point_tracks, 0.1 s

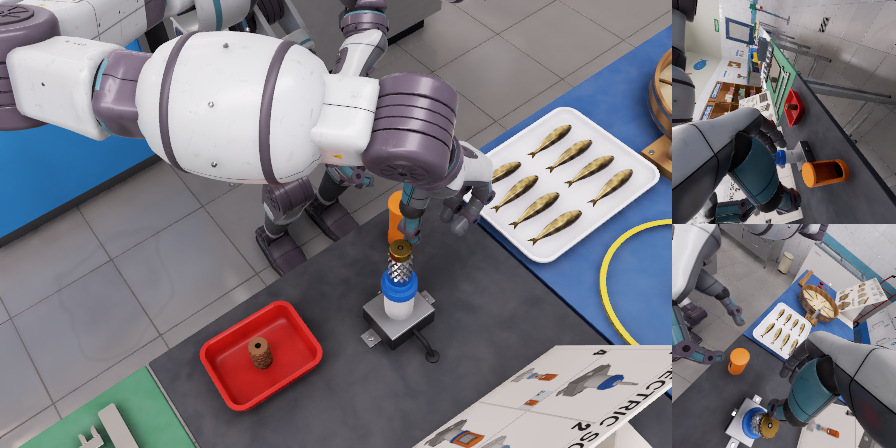R 124 3 853, -10 68 73, 78 -41 48, 41, tips 28 29 153, 30 91 154, 6 90 155. L 65 -96 964, 53 81 26, 72 -59 38, 74, tips 21 -10 153, 30 -105 154, 5 -105 154. Camera 890, -6 -58 -81
0: (454.6, 153.5, 0.766)
1: (415.9, 235.1, 0.839)
2: (450.0, 215.3, 0.868)
3: (0.028, 0.029, 0.153)
4: (0.030, 0.091, 0.154)
5: (0.006, 0.090, 0.155)
10: (336.2, 83.7, 0.933)
11: (403.2, 138.1, 0.982)
12: (357.5, 174.7, 0.946)
13: (0.021, -0.010, 0.153)
14: (0.030, -0.105, 0.154)
15: (0.005, -0.105, 0.154)

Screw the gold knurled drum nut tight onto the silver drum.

0: (452.8, 168.5, 0.756)
1: (415.2, 250.8, 0.828)
2: (448.2, 229.1, 0.858)
3: (0.019, 0.029, 0.152)
10: (336.6, 84.9, 0.933)
11: (403.5, 139.4, 0.982)
12: (357.6, 176.0, 0.946)
13: (0.021, -0.011, 0.153)
